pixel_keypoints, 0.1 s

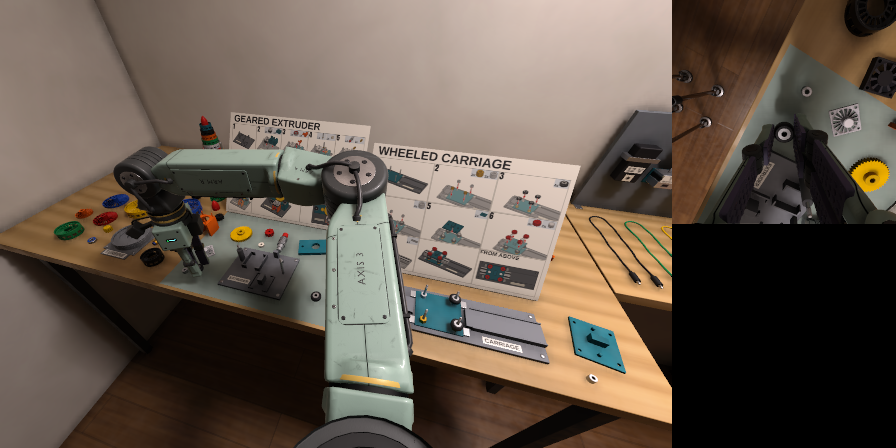R -328 96 613, 0 76 66, -24 -64 73, 22. Base. Camera 522, 0 -76 -65

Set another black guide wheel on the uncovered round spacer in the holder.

R342475434362548445365531440 B500500500
